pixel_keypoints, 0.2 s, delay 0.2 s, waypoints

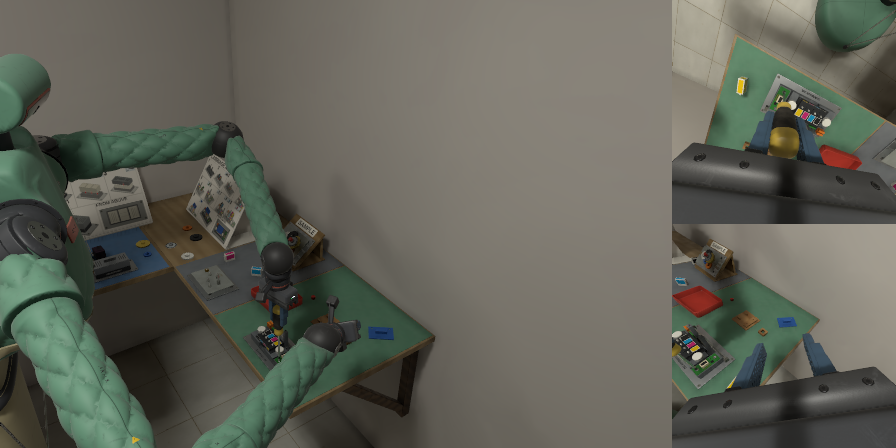R 28 275 1389, 29 2 96, 94 -20 -28, 52. L -166 273 1500, -4 87 49, -77 -34 54, 29. Base. Camera 1177, 4 -87 -49

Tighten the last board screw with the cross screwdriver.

R496664500497654500522648500 L441590500441637497443644504 B500500500
